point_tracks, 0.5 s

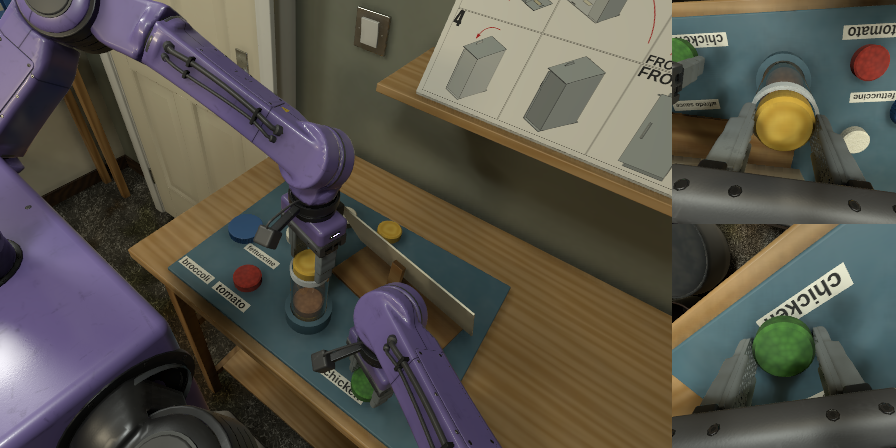R 54 261 656, -8 68 73, -48 -66 57, 55. L -40 60 638, -8 68 73, -64 -60 49, 53. Base. Camera 682, 7 -68 -73
0: (378.8, 347.3, 0.569)
1: (379.9, 401.1, 0.634)
2: (355.8, 360.7, 0.677)
10: (312.6, 207.2, 0.550)
11: (296.7, 245.8, 0.656)
12: (324.2, 274.9, 0.620)
base: (0.000, 0.000, 0.000)

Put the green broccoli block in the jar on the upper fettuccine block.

0: (377.8, 319.1, 0.538)
1: (380.2, 376.4, 0.606)
2: (353.1, 339.1, 0.645)
10: (309.4, 197.5, 0.549)
11: (290.1, 233.5, 0.660)
12: (326.6, 270.4, 0.614)
